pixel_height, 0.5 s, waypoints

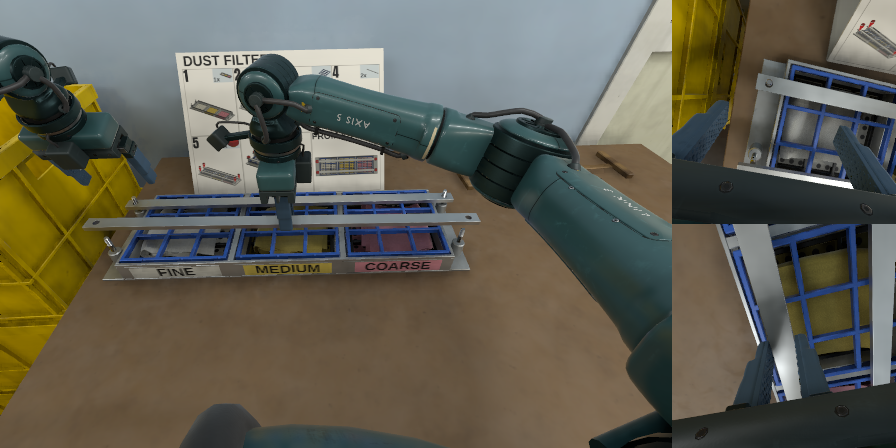R -81 355 399, -1 100 0, -3 0 100, 22. L -369 316 457, 0 94 34, 100 -1 3, 100. Base. Head -17 43. Camera 460, 0 68 73, 100 0 0

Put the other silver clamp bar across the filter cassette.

R285218099500500500487 L106186145 B500500500
